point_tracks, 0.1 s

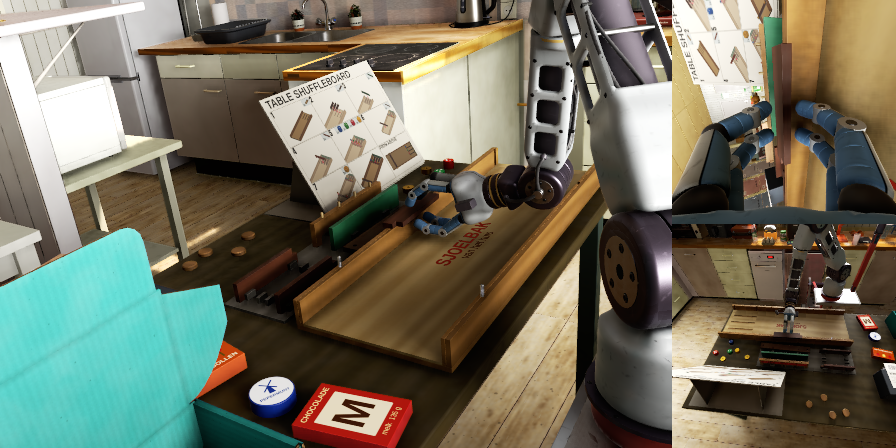R 162 -29 1239, -73 17 66, 39 90 19, 26, tips 18 -21 147, 18 21 147, -18 21 147, -18 -21 147. Base. Camera 543, -12 -91 -39
0: (475.3, 195.1, 1.160)
1: (415.9, 196.9, 1.235)
2: (424.6, 218.6, 1.244)
3: (0.018, -0.021, 0.147)
4: (0.018, 0.021, 0.147)
5: (-0.018, 0.021, 0.147)
6: (-0.018, -0.021, 0.147)
base: (0.000, 0.000, 0.000)

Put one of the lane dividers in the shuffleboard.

0: (472.3, 196.3, 1.164)
1: (413.3, 198.0, 1.238)
2: (422.0, 219.7, 1.247)
